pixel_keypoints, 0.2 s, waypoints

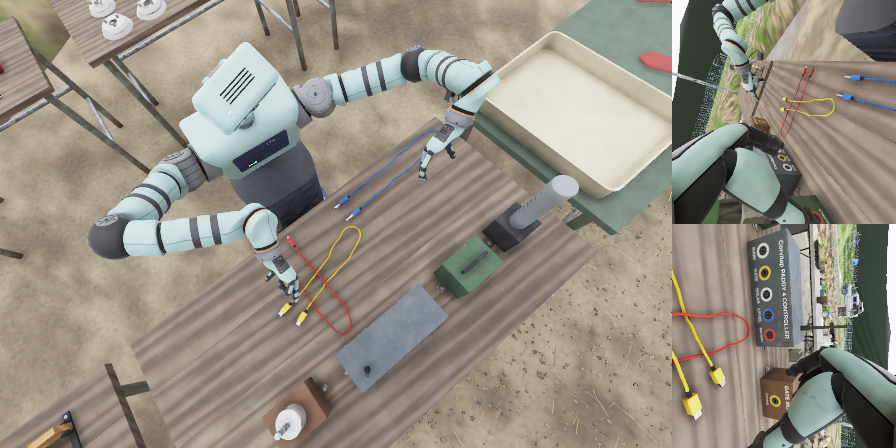R -141 171 780, -26 73 63, 81 52 -28, 60, tips 13 -11 103, 13 88 104, 5 36 62. L 262 -151 771, 28 59 76, 83 -54 12, 81, tips 13 10 103, 18 -89 104, 3 -90 105. Base. Camera 944, -10 -35 -93

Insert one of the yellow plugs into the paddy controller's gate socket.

R453551500433582502458611499t500500500i500501500m500500500 L599353500615396500585427500 B527467528
